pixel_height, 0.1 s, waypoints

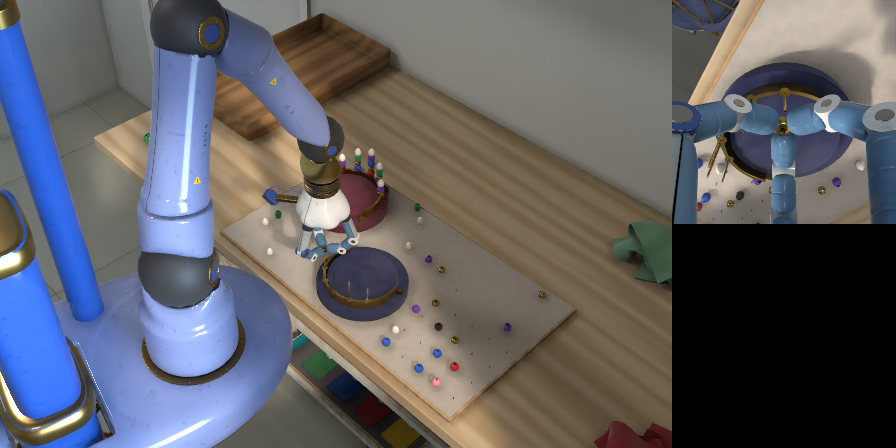R -32 1051 1059, 0 100 1, 65 -1 76, 8, tips 0 -13 131, 10 6 132, -10 6 132. Base. Camera 1141, -1 68 73, 100 1 0

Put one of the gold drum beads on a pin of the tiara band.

R324251089500501500492t500504498i493496496m507496496 B500500500
